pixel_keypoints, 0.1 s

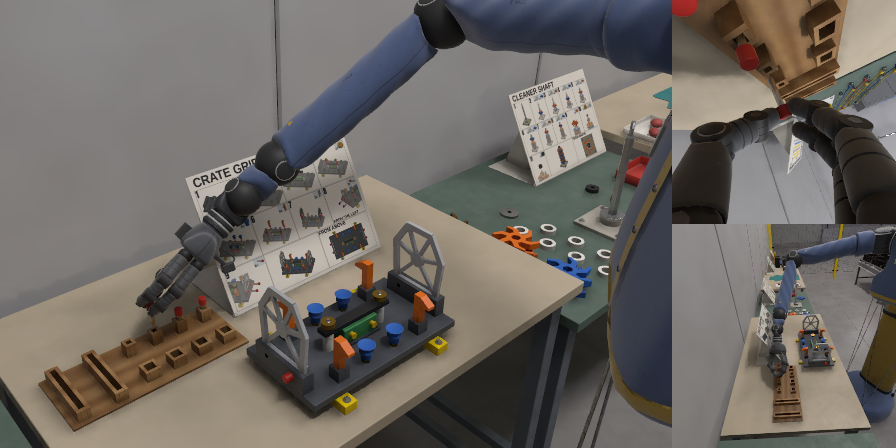R -351 143 1370, -64 75 -16, 33 8 -94, 10, tips 0 -15 176, 15 13 179, -15 20 178. Base. Camera 919, 1 -86 -50

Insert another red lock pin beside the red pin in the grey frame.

R356519478316594479316597485t500509496i500486494m500500500 B500500500
